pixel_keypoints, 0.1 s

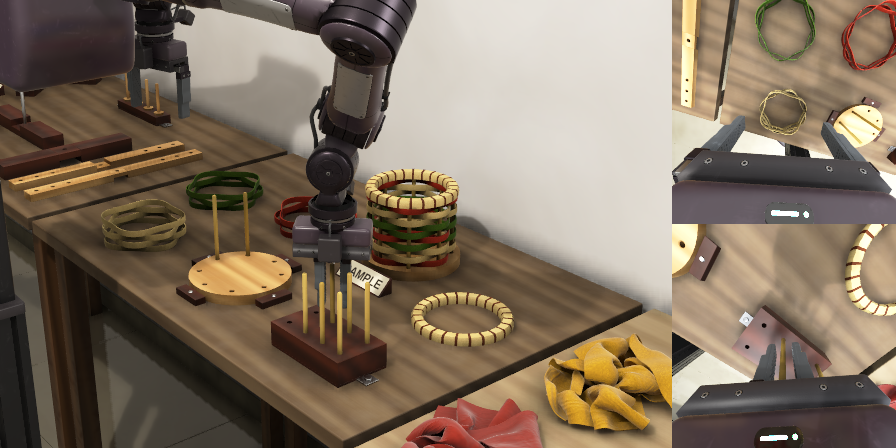R -4 109 1646, 0 92 39, 99 5 -11, 22. L -317 -214 2016, 0 92 39, 80 23 -56, 110. Base. Camera 821, -1 -92 -39

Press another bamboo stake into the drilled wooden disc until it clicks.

R496511503482621504510624504 L319224499349331500298313500 B500500500
